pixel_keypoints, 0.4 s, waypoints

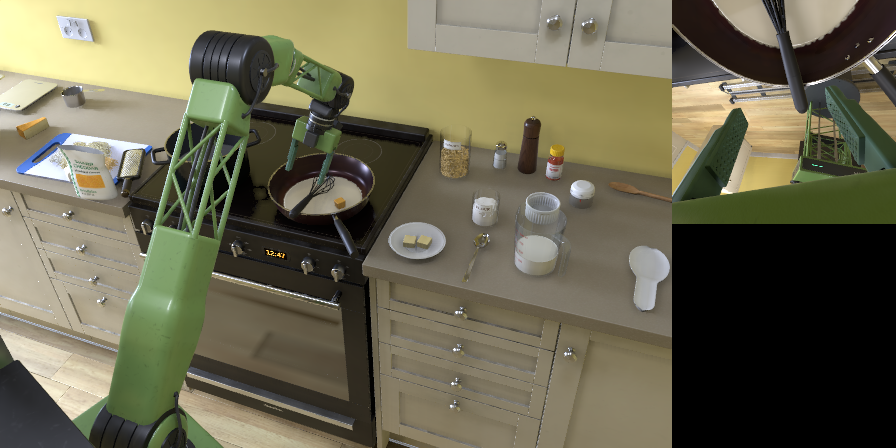R -81 -132 1801, -28 85 45, 89 40 -20, 82. Base. Camera 2099, -7 -78 -62

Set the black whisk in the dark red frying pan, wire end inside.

R476334478442384480485412477
